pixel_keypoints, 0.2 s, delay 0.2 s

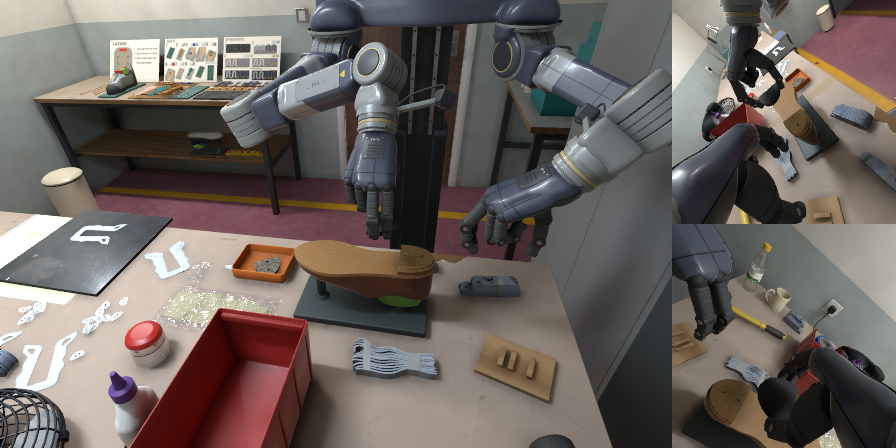R 77 -6 621, 8 83 55, -22 55 -80, 50, tips 16 15 124, 24 78 125, 6 81 125, -10 43 56, -22 42 51. L 247 31 565, 5 82 56, 97 9 -22, 66, tips 15 -6 124, 24 -87 125, 6 -87 125, -10 -41 65, -22 -39 60. Base. Camera 566, -6 -82 -56

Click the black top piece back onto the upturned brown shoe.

R580424534578507519577535540t500521496i499490499m500488497r500500500l501500500 L682422500698536499633526501t500500500i500500500m500499500r500501500l500500500 B500500500
